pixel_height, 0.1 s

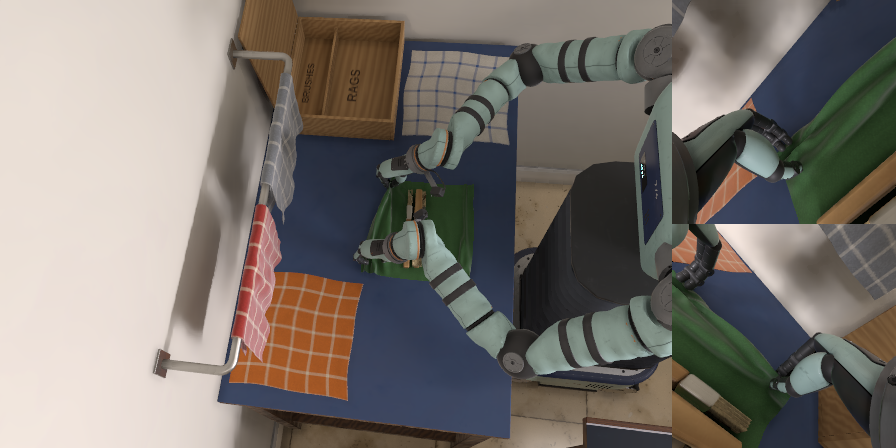R 3 1317 641, -13 99 2, -98 -13 12, 0, tips 12 31 105, 15 41 105, 3 39 106. L -33 1342 468, 1 100 0, 99 -1 -12, 25, tips 12 -20 104, 18 -58 106, 3 -58 105. Base. Camera 1364, -8 92 38, 100 9 0

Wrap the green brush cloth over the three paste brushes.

R387183047500500500501t503519493i502489495m501494497 L374258016500500500501t500500500i500500500m500500500 B500500500
